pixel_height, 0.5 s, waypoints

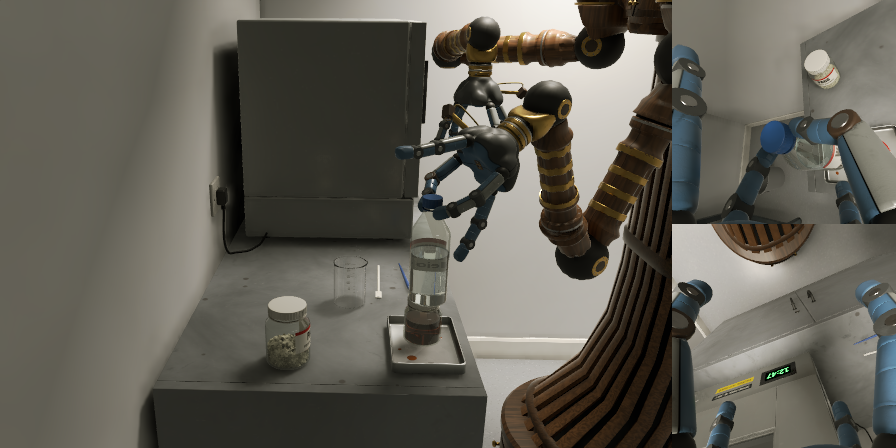R 364 331 1600, -1 100 -2, -93 -1 -35, 195, tips 0 -110 179, 109 0 179, 0 109 179, -109 0 179. L 168 311 997, -73 57 -38, -46 -1 89, 22, tips 0 21 178, 122 0 175, 0 -21 178, -116 0 177. Camera 599, 0 32 95, 100 -1 0

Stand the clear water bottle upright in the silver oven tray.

R473145269500500500500i500500500m500500500 L441209288500498500485t500482490i507500495m501527483r500500500
